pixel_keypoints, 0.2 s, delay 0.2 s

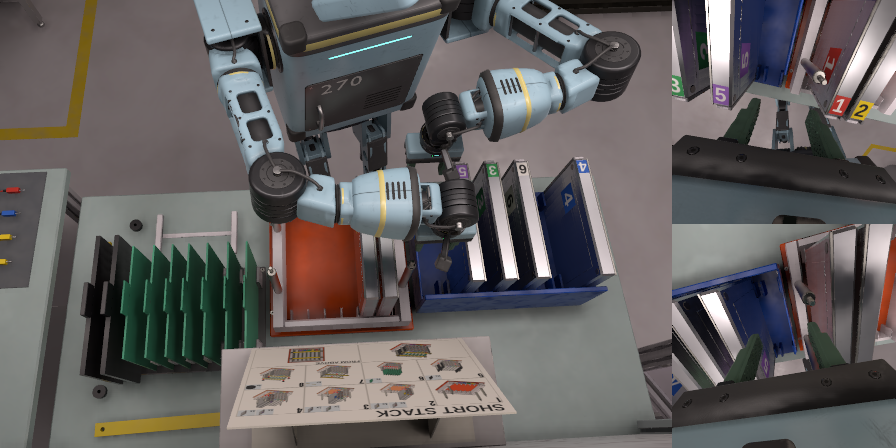R 206 43 1121, -1 37 93, -100 5 -3, 58. L 198 -121 1186, 0 37 93, -100 5 -2, 58. Base. Camera 2119, 1 -37 -93

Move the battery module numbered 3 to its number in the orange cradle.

R608497500 L598376500571418500605416500 B518564500
